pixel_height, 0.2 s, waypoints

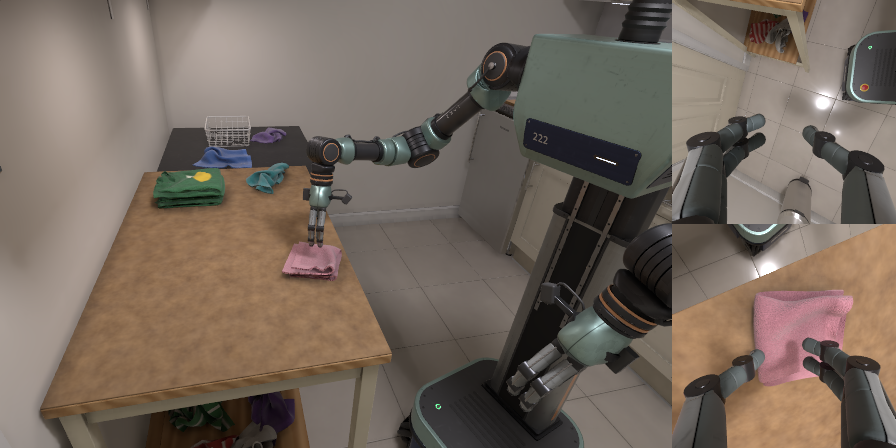R -20 569 906, -3 97 -24, -10 -25 -96, 41, tips 0 -30 146, 12 28 147, -12 29 147. L 296 449 352, -33 94 5, 84 27 47, 40, tips 0 29 145, 12 -28 147, -12 -28 147. Base. Camera 632, 3 50 87, 100 -5 0

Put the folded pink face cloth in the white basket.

R317238051500500500499t500500500i500500500m500499500 L534389182500499500501t500500500i500500500m500499500 B500500500
